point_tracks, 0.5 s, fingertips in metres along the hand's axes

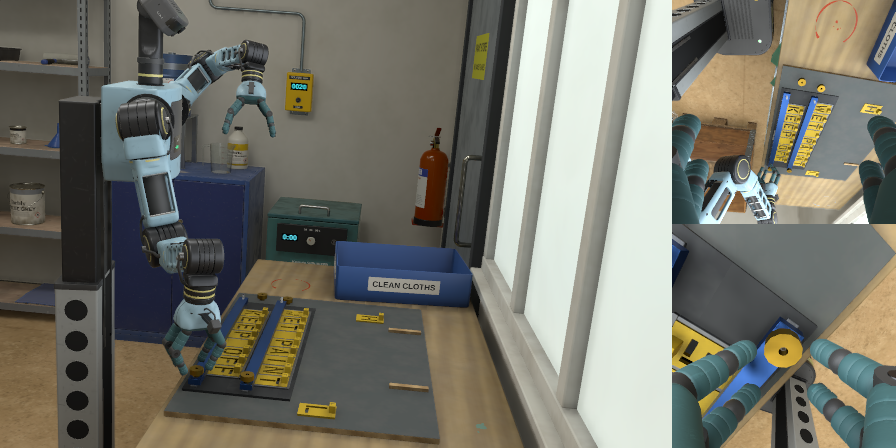R -280 270 1346, -14 95 28, -82 4 -56, 36, tips 18 -26 131, 19 26 131, -19 25 131, -19 -26 131. L -242 -264 1919, -4 99 -11, 99 5 11, 112, tips 19 66 131, 19 -66 131, -19 -66 131, -19 66 131. Base. Camera 652, 7 -97 -23
0: (197.2, 304.5, 1.312)
1: (205.4, 358.5, 1.362)
2: (178.4, 363.0, 1.330)
3 thumb: (0.018, -0.026, 0.131)
4 index: (0.019, 0.026, 0.131)
5 middle: (-0.019, 0.025, 0.131)
6 ring: (-0.019, -0.026, 0.131)
10: (250.6, 87.0, 1.933)
11: (271.9, 130.3, 1.927)
12: (224.5, 127.0, 1.912)
13 thumb: (0.019, 0.066, 0.131)
14 index: (0.019, -0.066, 0.131)
15 middle: (-0.019, -0.066, 0.131)
16 ring: (-0.019, 0.066, 0.131)
base: (0.000, 0.000, 0.000)

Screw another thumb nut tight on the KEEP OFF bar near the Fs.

0: (191.6, 306.2, 1.303)
1: (184.1, 359.2, 1.352)
2: (186.9, 371.4, 1.300)
6 ring: (-0.019, -0.025, 0.130)
10: (250.6, 87.0, 1.933)
11: (271.9, 130.3, 1.927)
12: (224.5, 127.1, 1.912)
